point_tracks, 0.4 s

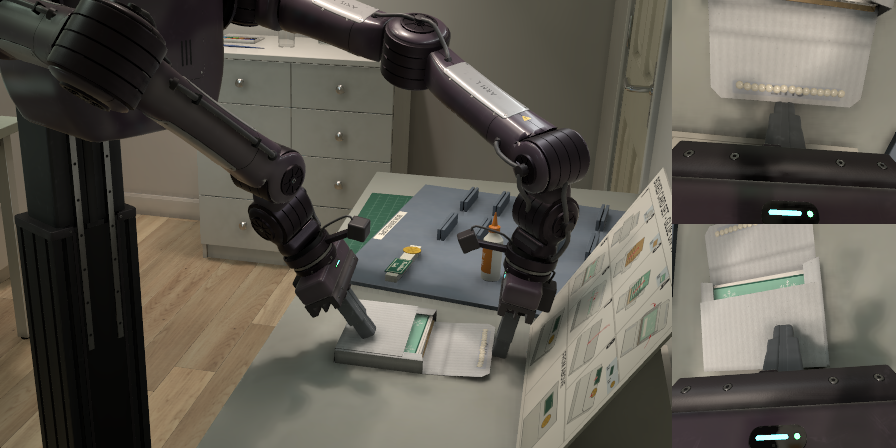R 41 143 1207, 54 77 34, -23 52 -82, 0. L 229 172 1210, -20 90 39, 23 -35 91, 0. Base. Camera 600, 2 -93 -36
0: (316.6, 261.2, 1.166)
1: (365.7, 321.9, 1.215)
2: (362.7, 330.8, 1.199)
10: (524.9, 270.8, 1.163)
11: (500.2, 342.9, 1.220)
12: (499.5, 349.7, 1.201)
base: (0.000, 0.000, 0.000)

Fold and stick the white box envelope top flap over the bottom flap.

0: (317.1, 266.6, 1.169)
1: (365.4, 327.4, 1.217)
2: (362.4, 336.4, 1.201)
10: (531.0, 271.8, 1.160)
11: (497.9, 341.2, 1.217)
12: (497.0, 348.0, 1.199)
